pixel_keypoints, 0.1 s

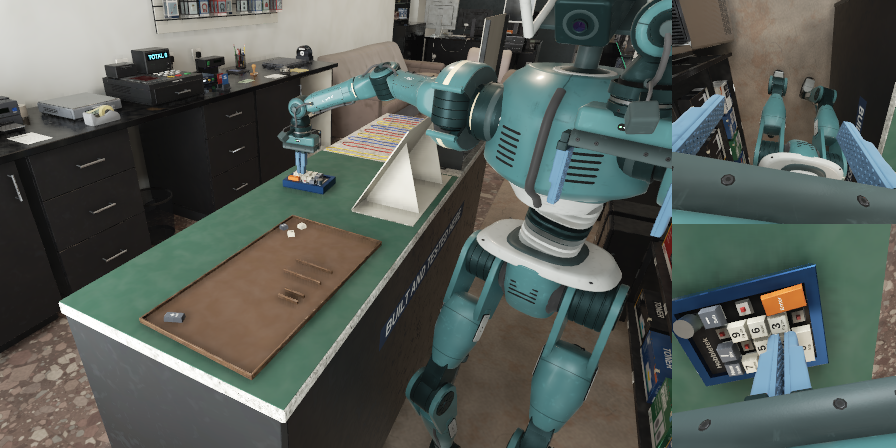R -114 -180 1465, -2 88 48, -92 -21 34, 3. L 335 -20 552, -2 88 48, -72 -35 61, 110. Base. Camera 1440, 2 -88 -48

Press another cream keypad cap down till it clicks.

R464369504470424502461421505 L797332501 B500500500
